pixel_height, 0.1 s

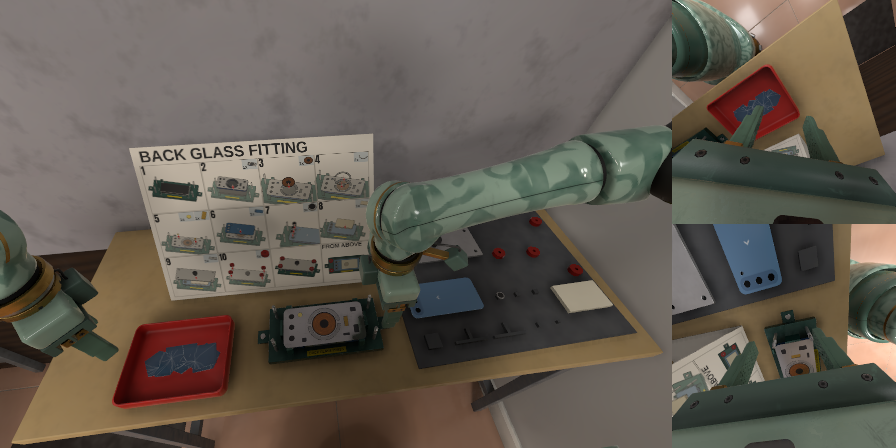R 81 459 234, -1 100 0, 13 0 -99, 77. L -347 419 153, 0 100 -1, -79 1 62, 56. Base. Head -7 49. Camera 547, 0 75 66, 100 0 0

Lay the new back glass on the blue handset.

R415287088500499499503 L094335128500500500500 B500500500
